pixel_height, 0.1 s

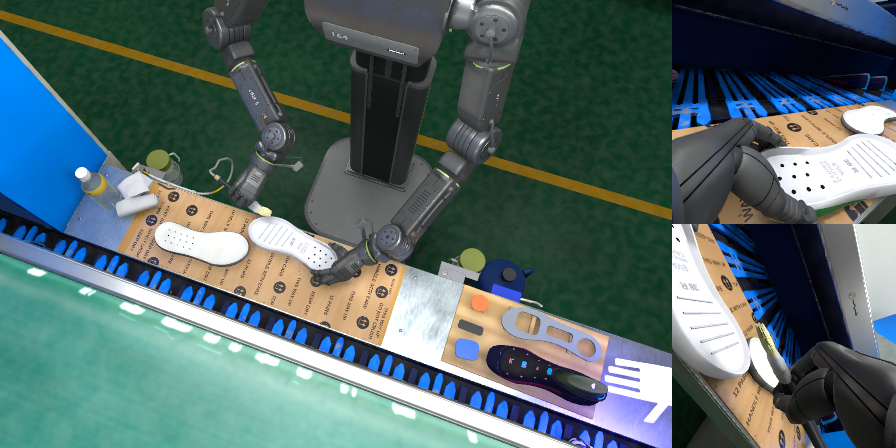R -259 1182 515, -48 87 -11, -30 -27 -92, 0, tips 12 37 102, 15 44 105, 3 40 103, -10 37 101, -24 42 91. L -59 1226 376, -66 65 39, 51 1 86, 70, tips 14 2 105, 18 -80 106, 3 -81 105, -10 -81 102, -23 -78 90. Base. Camera 1252, -2 93 36, 100 2 0

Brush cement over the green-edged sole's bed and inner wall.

R238205070500502500500t502515493i501488495m500497498r500500500l500500500 L322259025501500500484t500483501i500507501m500503500r500503500l498500500
